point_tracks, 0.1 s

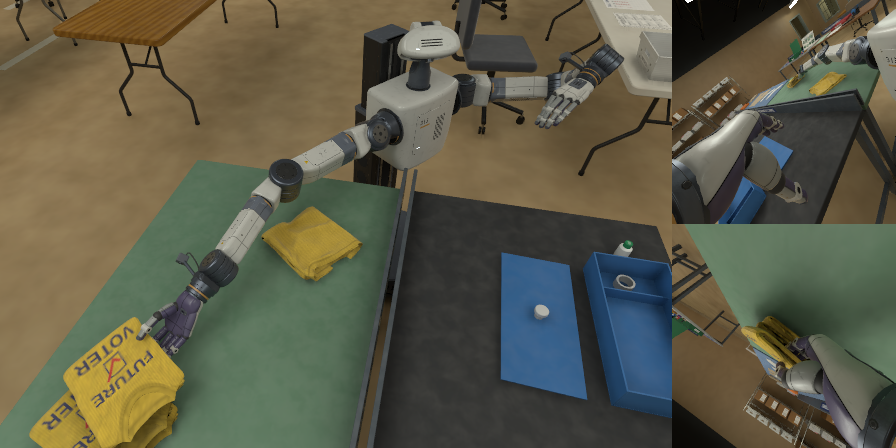R -426 247 957, -55 29 -78, -22 85 48, 31, tips 26 60 116, 21 106 124, 4 107 125, -10 103 121, -28 104 102. L 619 -297 1269, -30 82 49, 73 -13 67, 96, tips 15 12 123, 21 -104 125, 4 -107 126, -12 -107 122, -28 -105 102. Camera 1769, 0 -70 -71
0: (186.2, 310.6, 1.051)
1: (141.5, 326.6, 0.945)
2: (141.3, 343.5, 0.970)
3: (0.026, 0.060, 0.116)
4: (0.021, 0.106, 0.124)
5: (0.004, 0.107, 0.125)
6: (-0.010, 0.103, 0.121)
7: (-0.028, 0.104, 0.102)
10: (570.5, 80.8, 1.210)
11: (555.1, 121.5, 1.308)
12: (539.0, 120.6, 1.230)
13: (0.015, 0.012, 0.123)
14: (0.021, -0.104, 0.125)
15: (0.004, -0.107, 0.126)
16: (-0.012, -0.107, 0.122)
17: (-0.028, -0.105, 0.102)

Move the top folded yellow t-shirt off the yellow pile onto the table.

0: (188.3, 305.5, 1.050)
1: (144.2, 322.9, 0.945)
2: (144.0, 338.0, 0.968)
3: (0.033, 0.066, 0.110)
5: (0.004, 0.106, 0.126)
6: (-0.011, 0.104, 0.121)
7: (-0.028, 0.105, 0.102)
10: (570.5, 80.7, 1.210)
11: (555.1, 121.5, 1.308)
12: (539.0, 120.6, 1.230)
14: (0.021, -0.106, 0.124)
17: (-0.028, -0.104, 0.102)
